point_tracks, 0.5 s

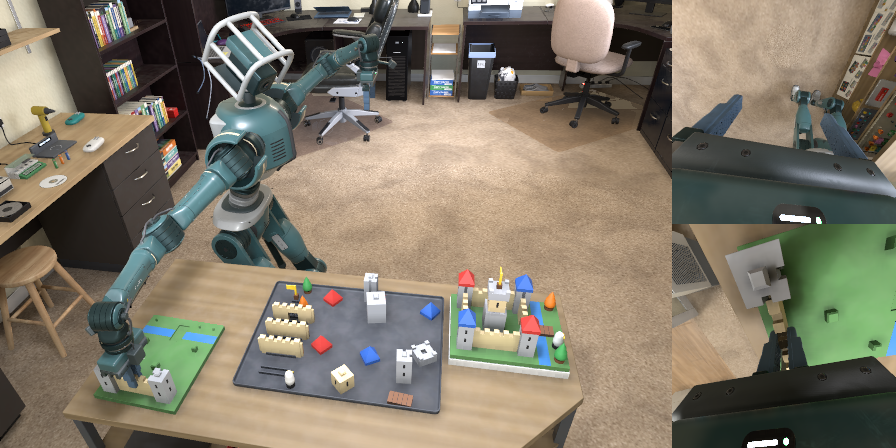R -476 368 1178, 5 82 57, 25 -56 79, 11. L 127 -465 1874, 6 82 57, -23 57 -79, 110. Base. Camera 1006, -5 -82 -57
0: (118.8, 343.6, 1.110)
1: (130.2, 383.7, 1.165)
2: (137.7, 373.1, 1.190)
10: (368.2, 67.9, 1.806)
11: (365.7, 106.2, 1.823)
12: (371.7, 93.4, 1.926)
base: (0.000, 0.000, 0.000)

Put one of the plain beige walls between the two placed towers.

0: (118.8, 343.6, 1.110)
1: (129.0, 385.5, 1.161)
2: (138.9, 371.4, 1.194)
10: (368.1, 67.8, 1.805)
11: (365.7, 106.1, 1.823)
12: (371.7, 93.3, 1.925)
